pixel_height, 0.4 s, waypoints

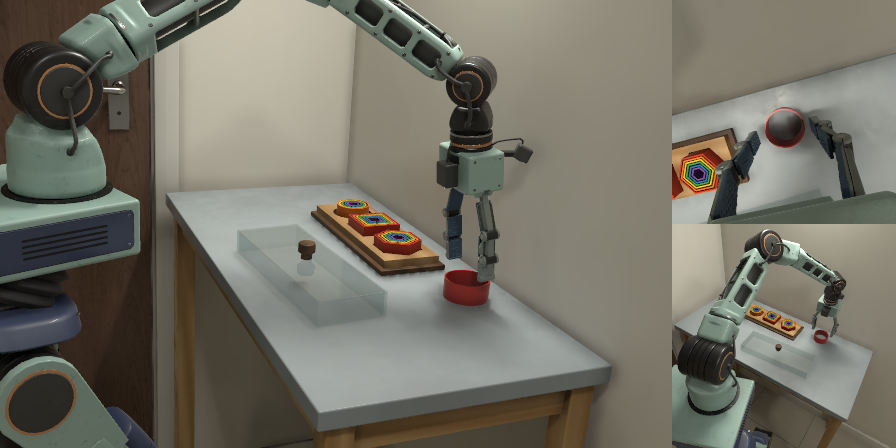R 237 457 1241, 10 99 4, 37 0 -93, 86. Base. Camera 522, 2 31 95, 100 -6 0

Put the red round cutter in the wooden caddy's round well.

R467274038 B500500500
